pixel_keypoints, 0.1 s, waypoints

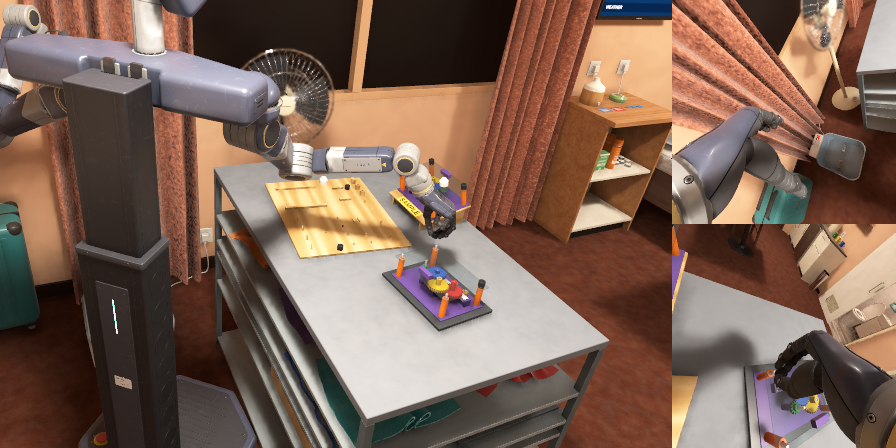R 271 21 1562, -11 85 51, 99 14 -3, 7, tips 15 37 124, 23 57 125, 5 61 125, -10 43 56, -22 41 51. L -790 -409 1682, -10 85 51, -28 47 -84, 96, tips 15 12 123, 21 -106 124, 4 -106 125, -13 -107 122, -28 -104 102. Base. Camera 924, 10 -85 -52

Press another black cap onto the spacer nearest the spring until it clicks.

R609463503596520503603521504t502524490i498490496m500486494r500500500l500500500 L227230500219300500246284500 B500500500
